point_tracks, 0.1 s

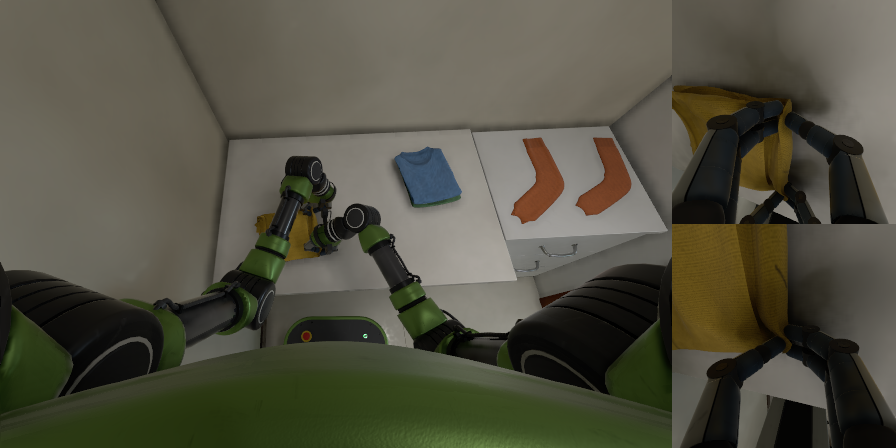R -53 80 897, -23 39 89, 96 -7 28, 0, tips 0 -7 141, 12 8 144, -12 8 145. L -78 -45 951, -28 40 87, 95 3 30, 1, tips 0 9 141, 12 -10 145, -12 -10 145. Base. Camera 1657, 0 -40 -91
0: (325.8, 235.0, 0.790)
1: (315.1, 249.0, 0.894)
2: (321.3, 248.3, 0.900)
3: (0.000, -0.007, 0.141)
4: (0.012, 0.008, 0.144)
5: (-0.012, 0.008, 0.145)
10: (320.2, 191.3, 0.847)
11: (314.7, 209.5, 0.954)
12: (308.4, 209.2, 0.948)
13: (0.000, 0.009, 0.141)
14: (0.012, -0.010, 0.145)
15: (-0.012, -0.010, 0.145)
base: (0.000, 0.000, 0.000)

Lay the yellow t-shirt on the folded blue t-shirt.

0: (324.5, 233.4, 0.771)
1: (314.0, 247.2, 0.876)
2: (320.4, 246.6, 0.881)
3: (0.000, 0.016, 0.127)
4: (0.012, -0.012, 0.133)
5: (-0.012, -0.014, 0.134)
10: (318.2, 189.0, 0.827)
11: (313.3, 207.1, 0.936)
12: (307.2, 206.8, 0.930)
13: (0.000, -0.013, 0.128)
14: (0.012, 0.010, 0.135)
15: (-0.012, 0.011, 0.134)
